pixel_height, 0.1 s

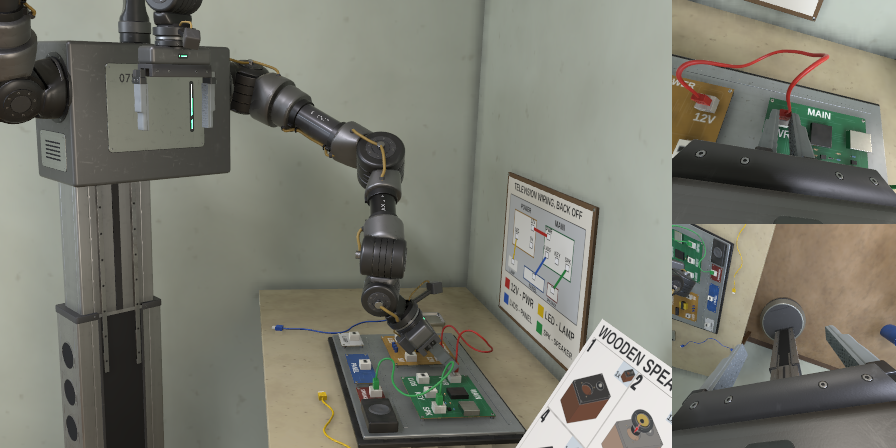R -263 96 1230, 0 100 0, -73 0 -68, 110. L 241 573 1379, 69 72 9, 12 0 -99, 15. Base. Camera 640, 0 21 98, 100 -2 0

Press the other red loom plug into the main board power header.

R176121544 L448364063500500500485 B500500500
